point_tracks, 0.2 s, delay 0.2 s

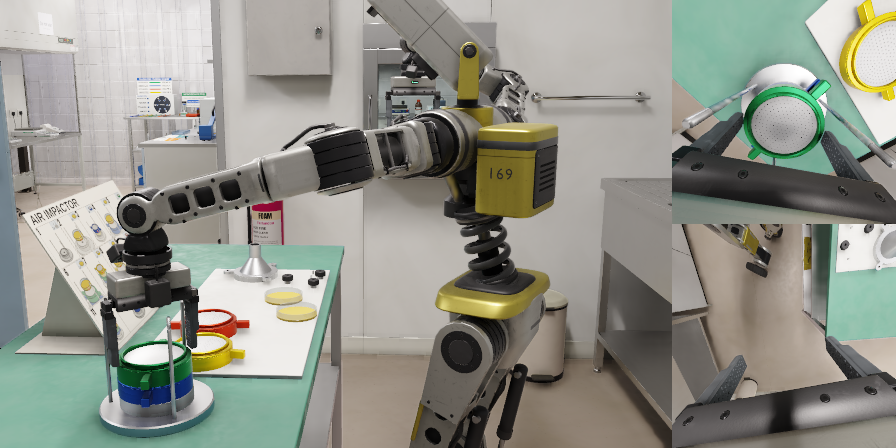R 201 -264 1803, 1 98 21, -100 2 -7, 110. L -272 185 1026, 1 98 21, 83 -13 55, 108. Base. Camera 496, -1 -98 -21
0: (412.2, 75.8, 1.777)
1: (435.9, 122.3, 1.807)
2: (386.9, 122.9, 1.798)
10: (147.7, 269.7, 1.001)
11: (193.4, 337.8, 1.061)
12: (109.7, 357.1, 0.990)
base: (0.000, 0.000, 0.000)

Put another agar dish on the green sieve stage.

0: (412.2, 75.8, 1.777)
1: (435.9, 122.2, 1.807)
2: (386.9, 122.9, 1.798)
10: (145.0, 232.4, 0.990)
11: (191.4, 303.3, 1.051)
12: (106.6, 320.4, 0.980)
